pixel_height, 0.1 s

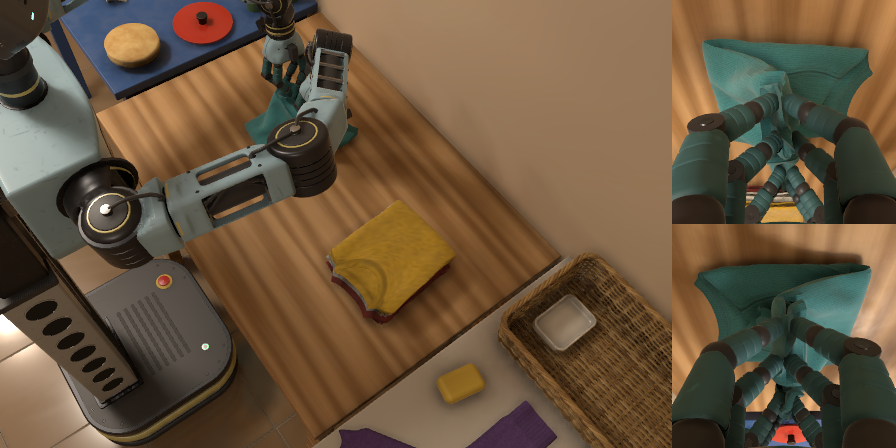R 13 1009 854, -11 98 14, -81 -1 -59, 2, tips 18 -6 131, 19 12 131, -19 7 133, -19 -9 133. L -49 1008 934, 10 98 -15, 81 1 59, 0, tips 18 6 130, 19 -11 131, -19 -6 132, -19 9 132. Base. Camera 1128, 5 87 50, 100 -6 0

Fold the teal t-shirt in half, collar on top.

R323115099500500499498t500528481i500460471m500456464r500543466 L295086100501500499499t500474483i500538472m500540467r500459468 B500500500
